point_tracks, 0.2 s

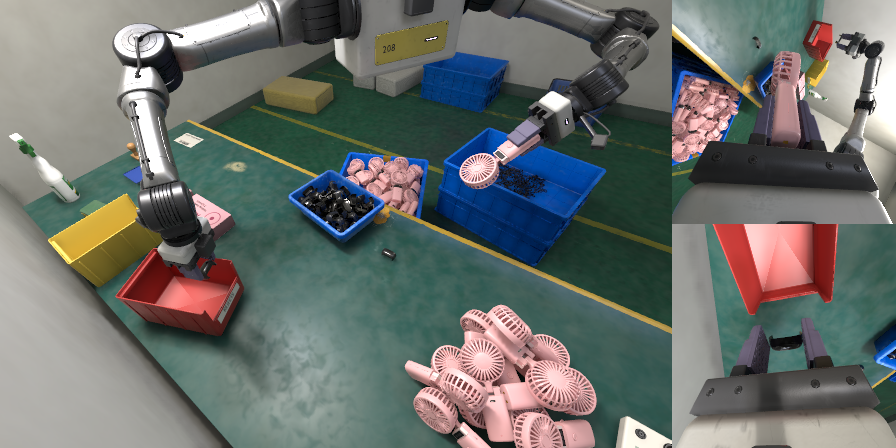R -288 85 663, -2 66 75, 23 -72 65, 42. L 402 -177 689, -74 59 31, -61 -41 -67, 24. Base. Camera 1437, -8 -68 -73
0: (178.7, 225.6, 0.573)
1: (190.8, 275.2, 0.643)
2: (205.7, 251.6, 0.683)
10: (571.4, 103.3, 0.651)
11: (515.7, 136.2, 0.674)
12: (520.2, 148.1, 0.704)
base: (0.000, 0.000, 0.000)

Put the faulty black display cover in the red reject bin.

0: (174.2, 225.4, 0.577)
1: (186.7, 272.4, 0.650)
2: (199.4, 252.7, 0.684)
10: (571.5, 103.2, 0.651)
11: (517.1, 139.4, 0.681)
12: (519.1, 144.9, 0.695)
